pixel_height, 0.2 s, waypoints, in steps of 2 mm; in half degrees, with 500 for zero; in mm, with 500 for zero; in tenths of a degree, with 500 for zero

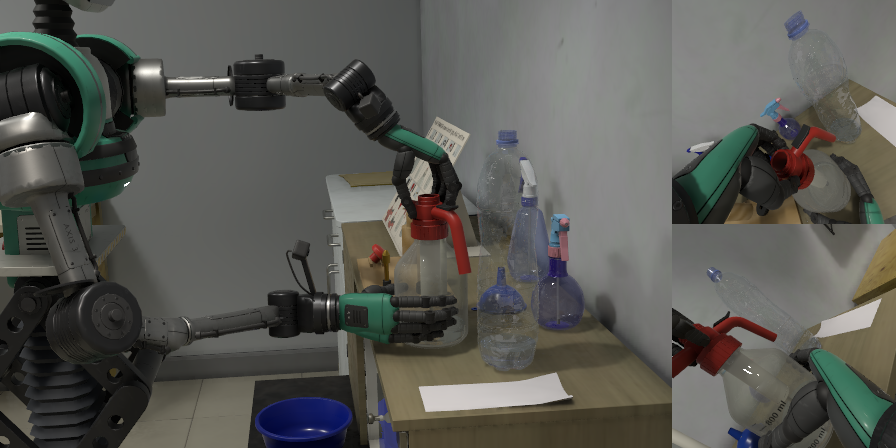R 121 399 1300, 85 0 52, 52 -1 -85, 96, tips 15 -13 122, 21 111 121, 4 111 123, -12 110 120, -28 106 100. L 126 263 1308, 2 100 -1, -100 2 -6, 33, tips 20 -27 123, 23 -76 126, 2 -75 126, -12 -66 122, -28 -68 110. Base. Camera 1331, -1 21 98, 100 5 0

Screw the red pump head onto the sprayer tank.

R425294466500497500500t500498498i500501499m500501498r500502499l500503498 L423214530500503503485t488467485i498529492m504518494r500500500l500500500
